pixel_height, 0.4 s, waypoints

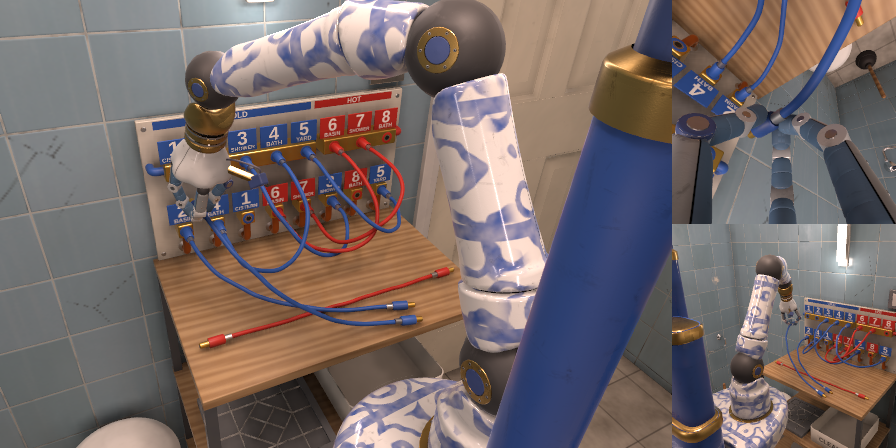R -212 461 738, -25 94 22, -67 0 -74, 7, tips 0 -26 145, 2 1 145, -7 1 147. Base. Camera 675, 2 54 84, 100 -4 0

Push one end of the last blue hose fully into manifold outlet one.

R182189216501518501525t500527486i467481466m538481462 B500500500
